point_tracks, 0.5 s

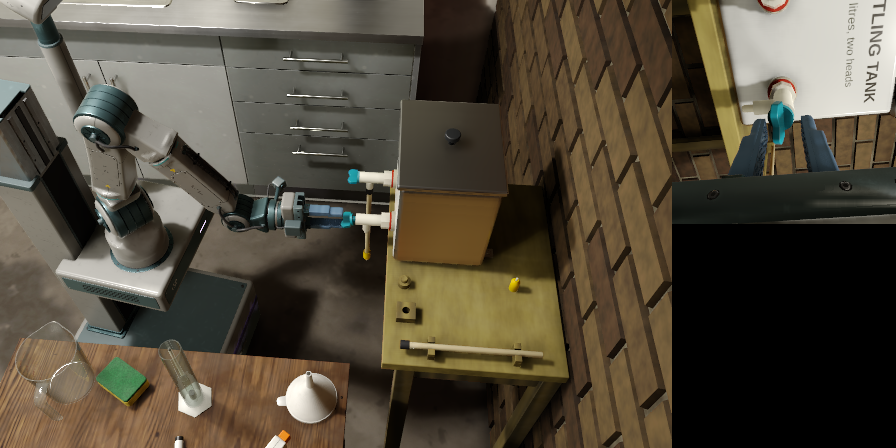R 5 -13 1376, 100 5 -8, -3 -61 -79, 30. Base. Camera 2021, -2 -61 -80
0: (283.5, 214.3, 1.386)
1: (337.4, 223.8, 1.396)
2: (336.7, 209.8, 1.356)
base: (0.000, 0.000, 0.000)

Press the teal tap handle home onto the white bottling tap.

0: (289.6, 213.6, 1.385)
1: (343.3, 224.0, 1.396)
2: (343.2, 210.0, 1.356)
